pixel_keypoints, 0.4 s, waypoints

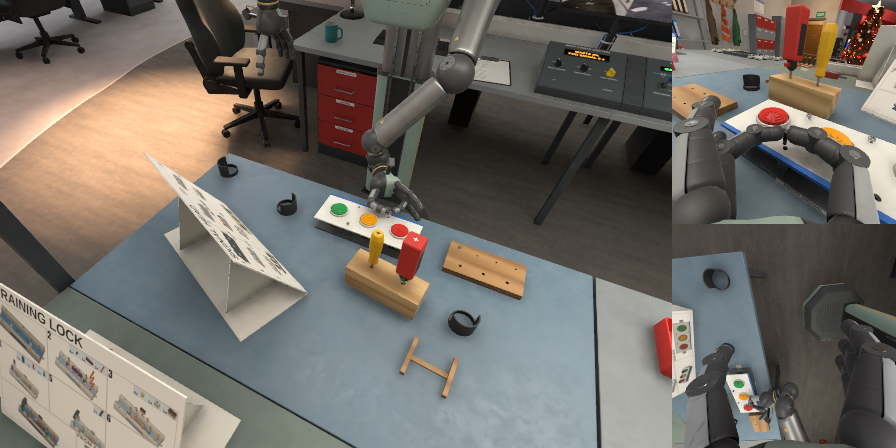R -189 -498 1064, -2 68 73, 45 -65 62, 126, tips 0 -72 145, 23 71 147, 0 71 147, -23 71 147. L 156 -32 977, 8 78 -62, -100 4 -9, 2, tips 0 12 129, 23 -78 145, 0 -8 130, -23 -78 145. Base. Camera 759, 2 -68 -73

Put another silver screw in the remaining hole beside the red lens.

R433191500423271497451243502t500500500i500500500m500500500r500500500 L547438503551484503556483503t500497498i500500500m500507496r500500500 B500500500
